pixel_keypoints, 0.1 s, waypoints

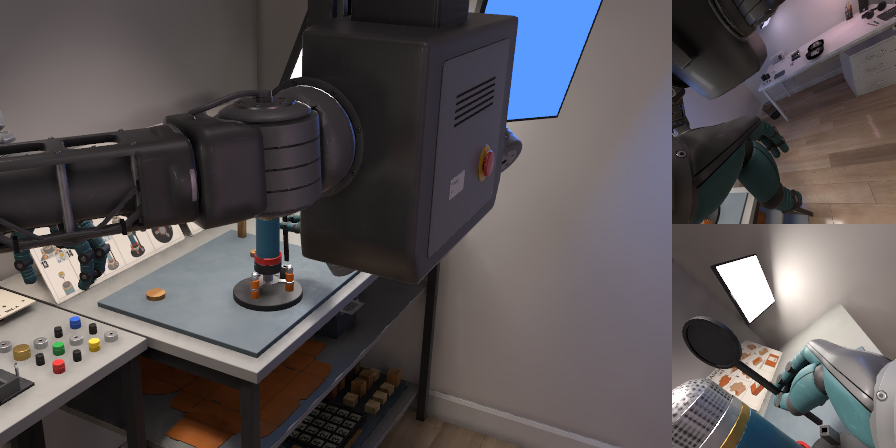R -105 1 1581, -85 -4 53, 51 -29 81, 1, tips 15 38 124, 24 53 126, 7 55 126, -10 42 56. L -357 67 943, -3 93 36, -100 -5 5, 58, tips 15 -10 124, 24 -83 125, 6 -84 125, -10 -40 66. Base. Camera 738, 3 -93 -37

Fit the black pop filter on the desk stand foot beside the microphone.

R499504500449502502454500498t503515494i498492497m499494497r500500500 L214444501197574501252578501t500500500i500500500m500500500r500500499 B500500500
